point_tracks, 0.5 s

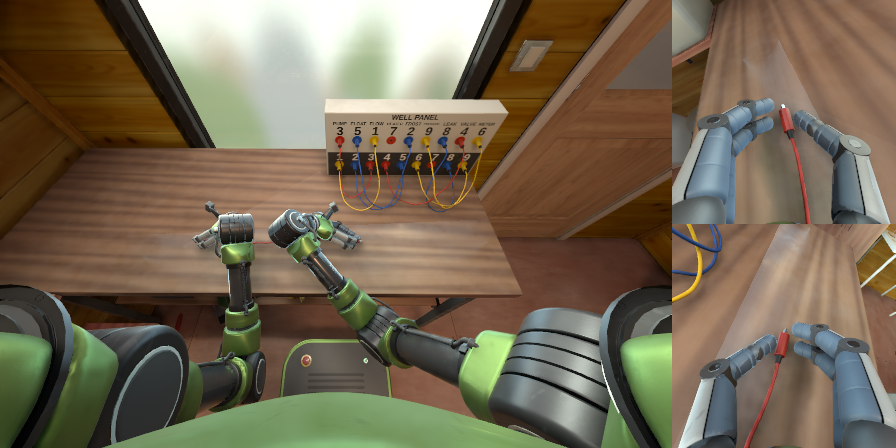R 53 41 706, 84 30 46, 26 53 -81, 17, tips 0 -17 143, 12 17 145, -12 18 145. L -410 39 707, -84 28 47, 28 -52 81, 22, tips 0 20 144, 12 -19 146, -12 -19 146. Base. Head 0 56. Camera 638, 0 -56 -83
0: (318.8, 224.8, 0.651)
1: (350.0, 232.6, 0.721)
2: (353.8, 239.4, 0.691)
3: (0.000, -0.017, 0.143)
4: (0.012, 0.017, 0.145)
5: (-0.012, 0.018, 0.145)
10: (228.4, 224.7, 0.651)
11: (209.8, 231.7, 0.724)
12: (200.1, 239.1, 0.691)
13: (0.000, 0.020, 0.144)
14: (0.012, -0.019, 0.146)
15: (-0.012, -0.019, 0.146)
base: (0.000, 0.000, 0.000)
head: (0.001, 0.981)

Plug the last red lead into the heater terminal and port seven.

0: (319.2, 227.0, 0.663)
1: (349.8, 234.5, 0.734)
2: (353.7, 241.9, 0.701)
3: (0.000, -0.020, 0.146)
4: (0.012, 0.019, 0.147)
5: (-0.012, 0.018, 0.147)
10: (231.3, 226.3, 0.664)
11: (211.1, 234.5, 0.731)
12: (204.7, 239.6, 0.708)
13: (0.000, 0.015, 0.144)
14: (0.012, -0.014, 0.145)
15: (-0.012, -0.014, 0.145)
